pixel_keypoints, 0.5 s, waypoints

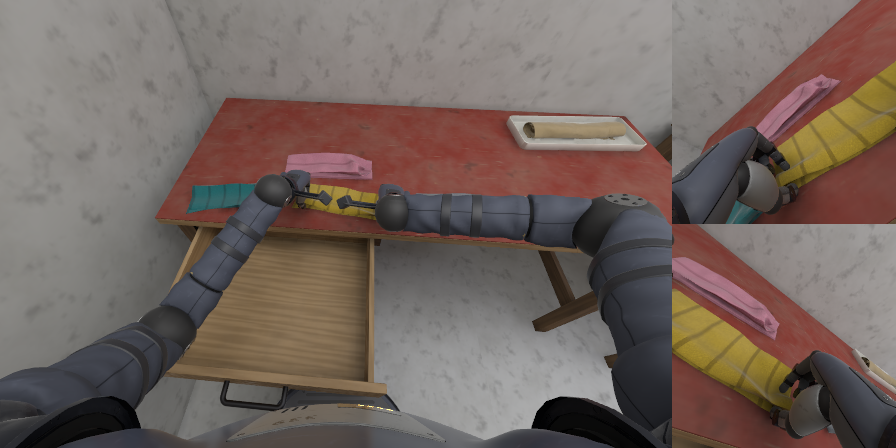R 126 -32 736, 4 43 90, 22 -88 42, 11, tips 15 29 124, 15 65 125, 6 43 74, -10 40 67, -21 39 60. L -88 -70 763, 3 43 90, -17 89 -42, 10, tips 15 -28 125, 15 -62 126, 7 -43 74, -10 -40 66, -21 -39 60. Base. Head 0 54. Camera 1397, 0 -58 -81

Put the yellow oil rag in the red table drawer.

R550451505544483517546473508t500508500i501492500m500500499r500500499l500500500 L462429502468463514470454505t500489499i501512499m500500501r500500500l500500500 B500500500 E499500
